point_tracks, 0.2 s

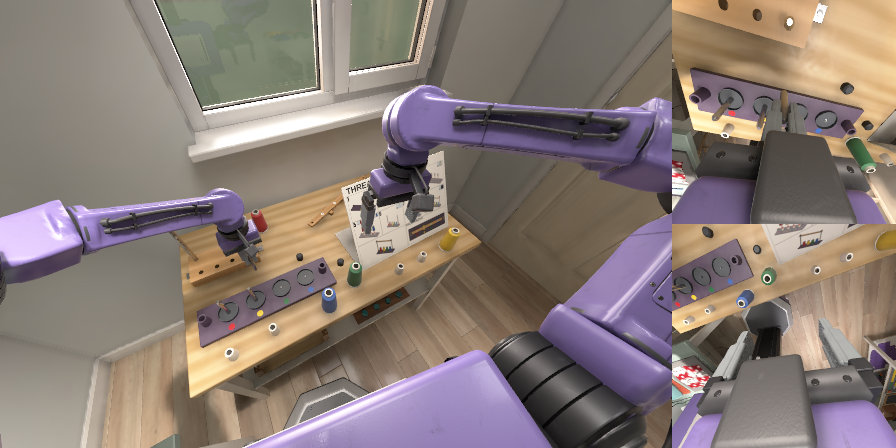R 112 -8 474, 0 66 76, 95 -24 20, 94. L -251 99 654, 0 66 75, 86 -39 34, 11. Base. Camera 697, 0 -65 -76
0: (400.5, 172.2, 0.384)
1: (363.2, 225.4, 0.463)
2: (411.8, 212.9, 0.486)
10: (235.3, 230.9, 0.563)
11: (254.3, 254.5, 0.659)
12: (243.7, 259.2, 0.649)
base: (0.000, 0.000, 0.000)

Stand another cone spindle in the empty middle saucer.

0: (400.6, 172.1, 0.384)
1: (363.2, 225.3, 0.463)
2: (411.8, 212.9, 0.486)
10: (242.3, 234.8, 0.558)
11: (257.9, 258.0, 0.654)
12: (252.5, 262.9, 0.643)
